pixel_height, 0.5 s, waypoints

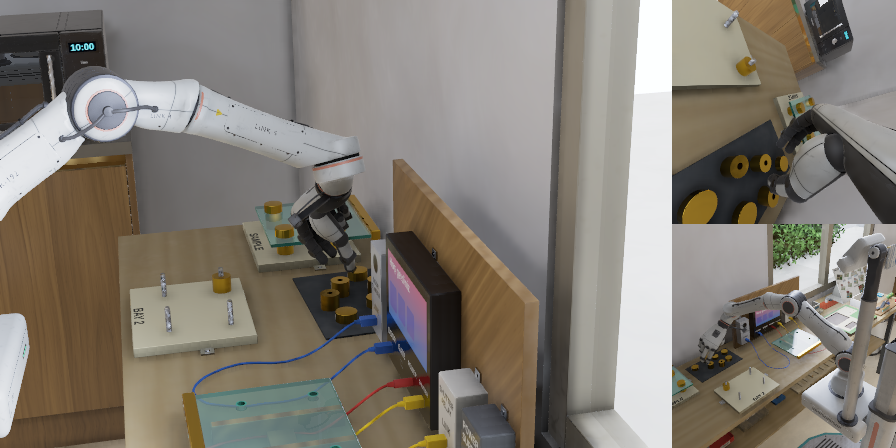R -22 748 1896, 34 91 25, -59 -1 81, 52, tips 21 30 177, 33 103 178, 9 104 178, -14 57 93, -31 56 84. Base. Camera 829, -1 34 94, 100 3 0

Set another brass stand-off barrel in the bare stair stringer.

R337281033499501499483t500509500i500489500m500489500r500500500l500500500 B500500500
